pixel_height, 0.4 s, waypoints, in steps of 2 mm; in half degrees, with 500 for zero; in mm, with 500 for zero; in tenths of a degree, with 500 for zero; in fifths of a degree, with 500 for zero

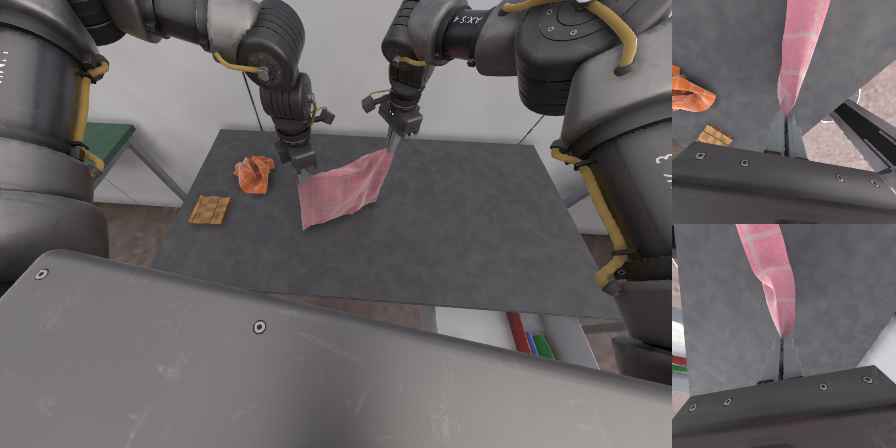R 153 433 499, -1 100 0, -42 0 91, 2. L -83 433 386, 0 100 0, 43 0 -91, 2. Base. Head 12 60. Camera 1523, 0 87 50, 100 0 0

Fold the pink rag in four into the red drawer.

R395158534500500500498 L307190534500500500498 B500500500
